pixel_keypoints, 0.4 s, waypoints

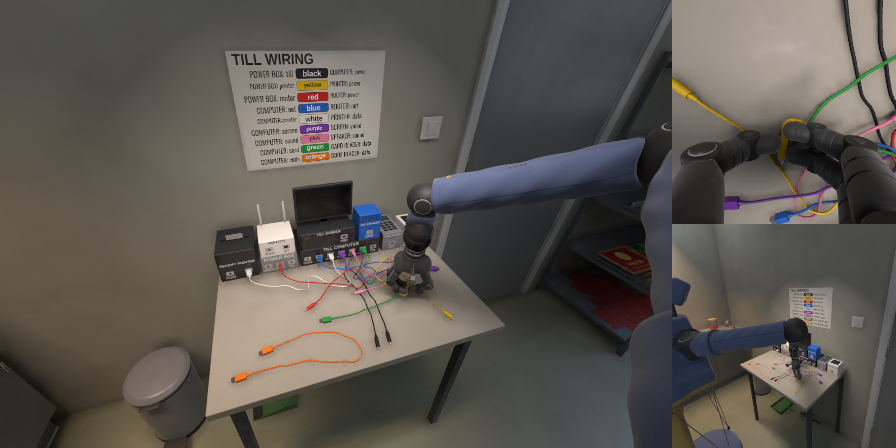R 238 221 906, 4 78 62, -96 -15 24, 2, tips 0 -15 159, 15 8 161, -15 12 161. Base. Head -17 32. Camera 1500, 0 -84 -54

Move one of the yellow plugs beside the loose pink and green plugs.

R578560496571596501568597490t500510494i500492495m500490494 B500500500
